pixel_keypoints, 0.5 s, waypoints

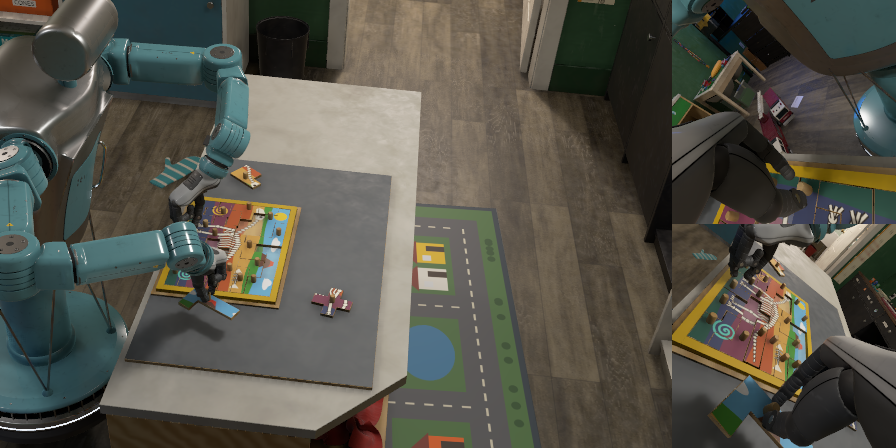R -252 135 1747, -7 80 60, 44 -52 74, 2, tips 15 34 124, 16 57 125, 7 44 68. L -327 2 1950, -6 80 60, 77 -35 53, 7, tips 15 -31 125, 16 -61 126, 6 -44 68. Base. Camera 1271, 6 -79 -61

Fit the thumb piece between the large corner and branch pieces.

R414480554410549555417547549t501504499i501496498m500500500 L375389539382451539370458537t500505500i499494500m500500504
